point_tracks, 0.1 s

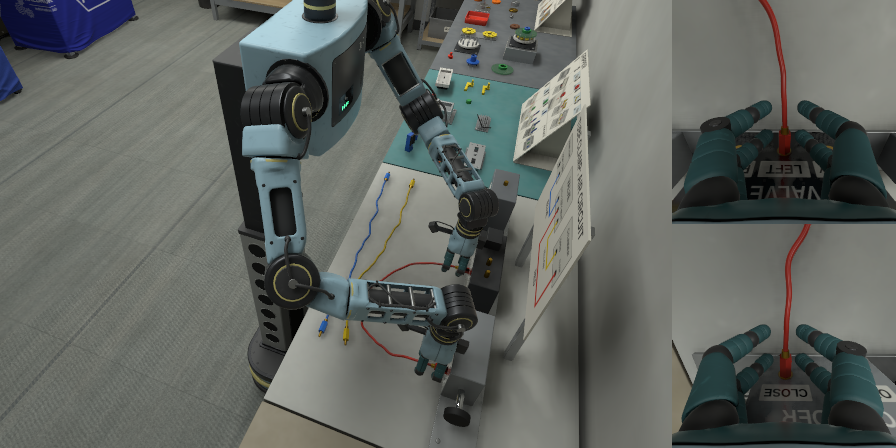R 204 305 947, -7 68 73, 35 -67 66, 25, tips 19 -21 131, 19 20 131, -19 21 131, -19 -20 131. L 310 106 1141, -6 68 73, 36 -67 65, 26, tips 19 21 131, 19 -20 131, -19 -20 131, -19 21 131. Base. Camera 949, 2 -69 -72
0: (441.3, 334.9, 0.860)
1: (425.8, 371.3, 0.932)
2: (430.0, 353.1, 0.962)
3: (0.019, -0.021, 0.131)
4: (0.019, 0.020, 0.131)
5: (-0.019, 0.021, 0.131)
6: (-0.019, -0.020, 0.131)
10: (464.9, 233.3, 1.053)
11: (453.8, 257.1, 1.155)
12: (450.7, 269.7, 1.126)
13: (0.019, 0.021, 0.131)
14: (0.019, -0.020, 0.131)
15: (-0.019, -0.020, 0.131)
16: (-0.019, 0.021, 0.131)
base: (0.000, 0.000, 0.000)

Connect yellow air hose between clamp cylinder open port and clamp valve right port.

0: (442.0, 334.9, 0.860)
1: (426.4, 371.5, 0.932)
2: (430.7, 353.0, 0.962)
4: (0.019, 0.021, 0.131)
6: (-0.019, -0.022, 0.131)
10: (465.4, 233.3, 1.051)
11: (454.2, 257.0, 1.154)
12: (451.0, 269.9, 1.123)
13: (0.019, 0.020, 0.131)
14: (0.019, -0.022, 0.131)
15: (-0.019, -0.022, 0.131)
